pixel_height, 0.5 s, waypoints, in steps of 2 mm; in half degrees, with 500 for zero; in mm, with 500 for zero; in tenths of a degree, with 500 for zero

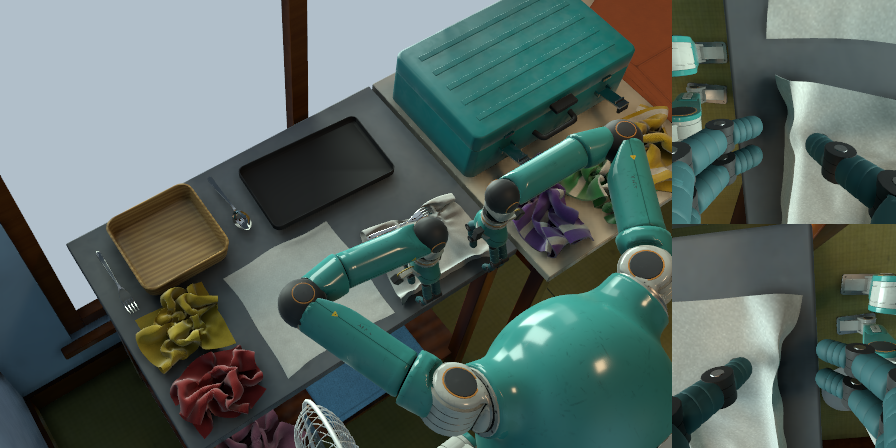R 372 1658 945, -1 100 0, 52 0 -85, 45, tips 0 -32 146, 12 31 146, -12 30 147. L 219 1656 854, 0 100 1, -52 -1 85, 30, tips 0 24 145, 12 -23 146, -12 -23 146. Base. Camera 2466, 2 85 52, 100 -2 0

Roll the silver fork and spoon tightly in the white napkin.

R477232429500500500501t500500500i500500500m500500500 L411268429500500500501t500500500i500500500m500500500 B500500500
